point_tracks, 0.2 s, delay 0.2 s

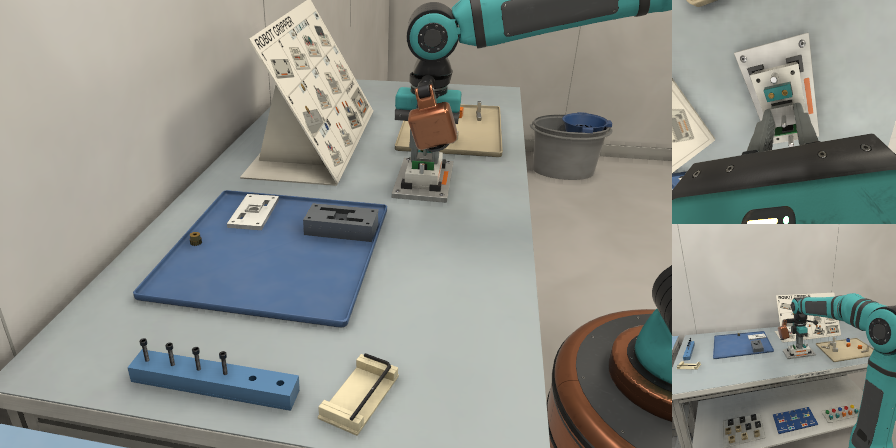R 164 -126 1136, 2 87 49, 97 10 -20, 27. Camera 495, -2 -87 -48
0: (427.8, 91.3, 1.076)
1: (411.1, 153.9, 1.140)
2: (436.9, 155.8, 1.131)

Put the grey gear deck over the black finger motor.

0: (427.7, 91.5, 1.076)
1: (407.0, 153.7, 1.142)
2: (441.0, 156.2, 1.129)
